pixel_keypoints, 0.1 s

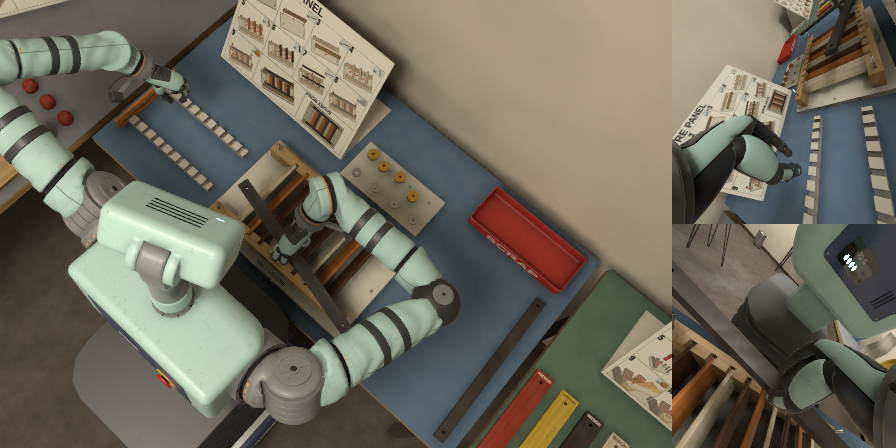R -91 64 1402, -5 32 95, -79 57 -23, 21, tips 14 23 104, 18 56 105, 3 56 105. L -359 -279 1473, -5 32 95, -100 3 -6, 5, tips 13 -26 105, 13 -52 106, 6 -36 62. Base. Camera 2305, 5 -32 -95

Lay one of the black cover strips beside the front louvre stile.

R443514502449534501440545502t501515495i500491498m500494498 L330270500333313500347313500t500499500i500500500m500500500 B500500500
